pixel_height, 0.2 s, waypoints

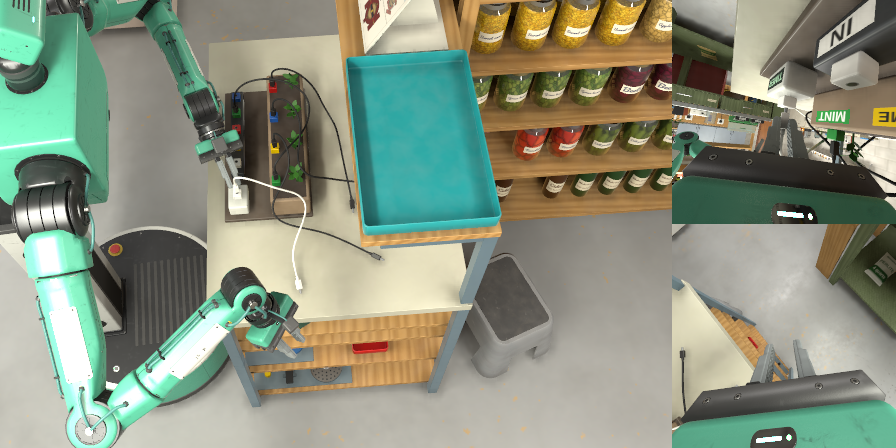R -105 1446 500, 41 89 -21, -44 -1 -90, 28. L -279 1552 968, 38 49 -78, 90 1 44, 11. Base. Camera 1649, -1 88 48, 100 1 0

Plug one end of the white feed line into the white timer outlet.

R294344202 L233182092501500501490 B500500500
